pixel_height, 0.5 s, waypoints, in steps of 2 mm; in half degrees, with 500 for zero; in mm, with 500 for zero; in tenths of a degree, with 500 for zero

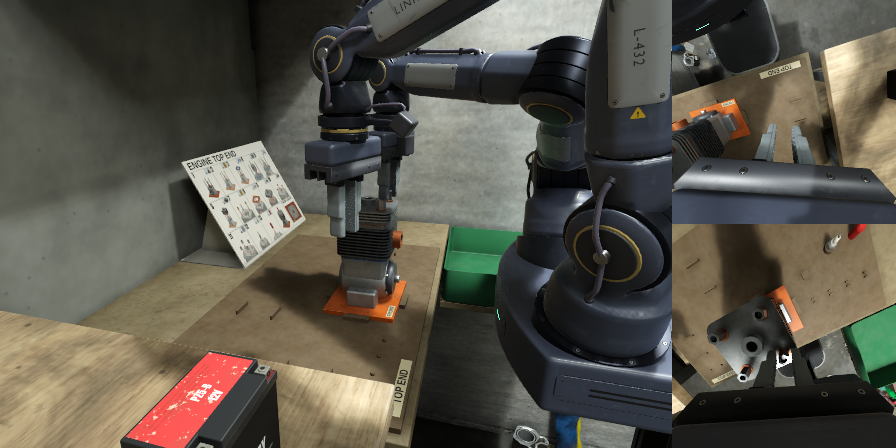R 102 207 834, 0 100 0, 63 0 77, 21. L 10 191 577, 0 100 0, -63 0 -78, 21. Base. Camera 1242, 0 31 95, 100 1 0

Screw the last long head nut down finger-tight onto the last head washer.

R387191518500439500500 L344224525 B500500500
